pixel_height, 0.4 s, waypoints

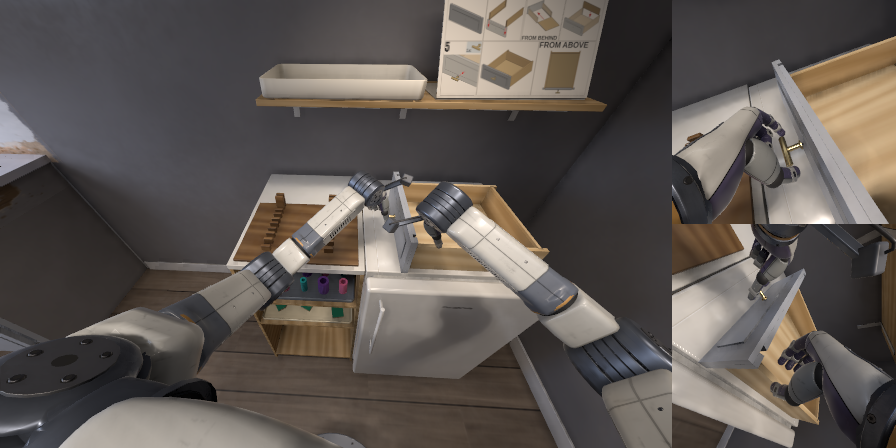R 267 442 423, 42 91 -2, 5 0 100, 29, tips 15 25 125, 21 69 126, 4 69 125, -13 69 122, -27 71 109. L 170 500 582, 40 92 -2, -5 0 -100, 36, tips 14 -12 124, 15 -83 126, 6 -45 63, -10 -43 57, -22 -41 51. Base. Head 22 43. Camera 574, 0 68 73, 100 0 0

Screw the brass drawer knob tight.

R435236133500500500499t500500500r501500500l500499500 L385213077499499499509t500507500i500495500m500501510r500502508l501502506 B500499500
